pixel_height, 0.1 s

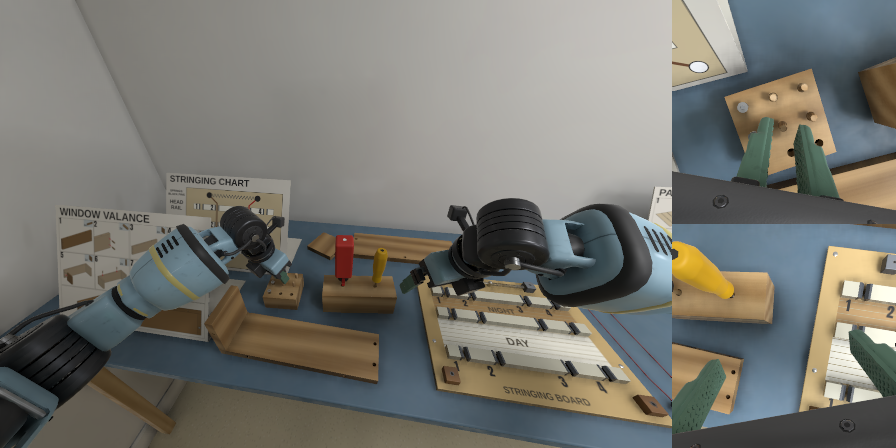R 198 363 312, -11 91 41, 97 1 24, 110. L -149 460 416, 17 95 24, 81 0 -58, 20. Base. Camera 546, 0 57 82, 100 0 0

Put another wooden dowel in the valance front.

R430281184 L280276082500500500500
